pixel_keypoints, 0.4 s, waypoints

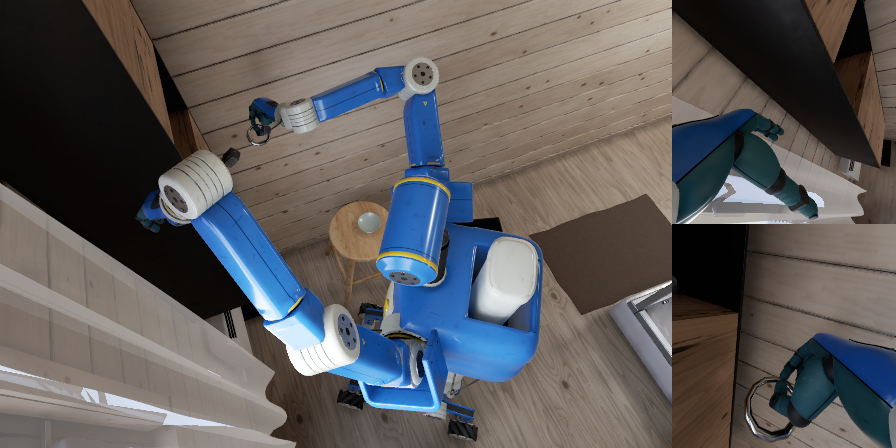R -235 -277 1257, -50 43 75, -40 -89 23, 0, tips 18 35 106, 19 53 108, 6 45 63. L -264 7 777, 8 47 88, 96 19 -19, 96, tips 15 12 123, 21 -106 124, 4 -106 125. Base. Camera 2152, -8 -47 -88

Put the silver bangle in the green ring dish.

R470367612451388612451375610t500504498i501496498m500500500 L321450500380514500322495500 B500500500
